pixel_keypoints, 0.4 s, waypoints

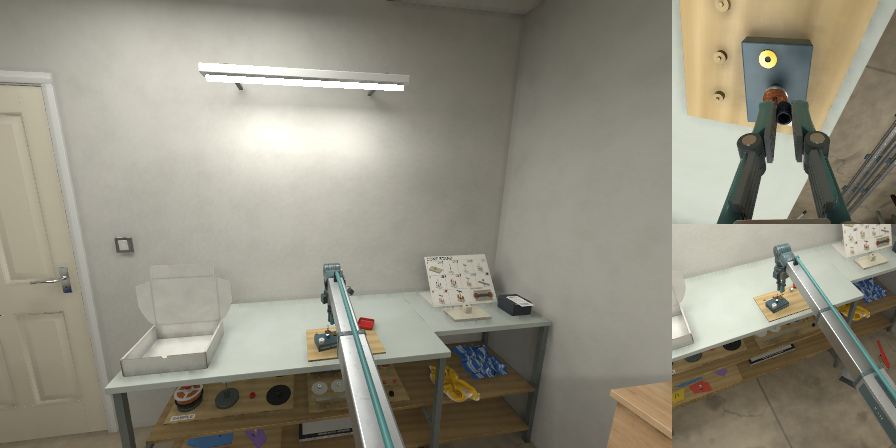R -18 428 1148, 0 98 19, 42 17 -89, 13. Base. Camera 765, 0 -98 -18

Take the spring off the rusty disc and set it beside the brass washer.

R501618502501653497502656507 B500500500
